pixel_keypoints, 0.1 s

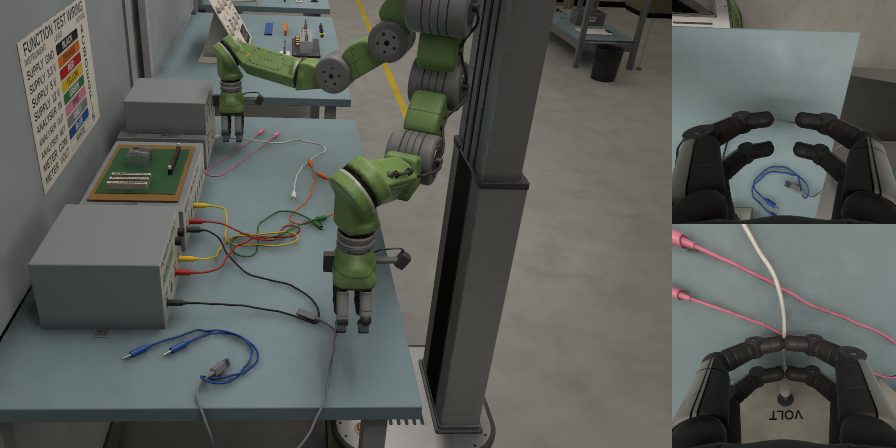R -295 -242 1938, -3 87 49, 4 49 -87, 0, tips 18 -6 131, 18 7 132, -18 8 130, -18 -8 130. L 23 163 1130, -5 87 50, 6 50 -86, 21, tips 18 18 131, 18 -18 131, -18 -18 131, -18 18 131. Base. Camera 781, 5 -87 -49

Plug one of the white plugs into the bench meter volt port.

R394313500396371501395376497t500518485i500473477m500475480r500525480 L517554500513657498512631502t500500500i500500500m500499501r500500501 B500500500
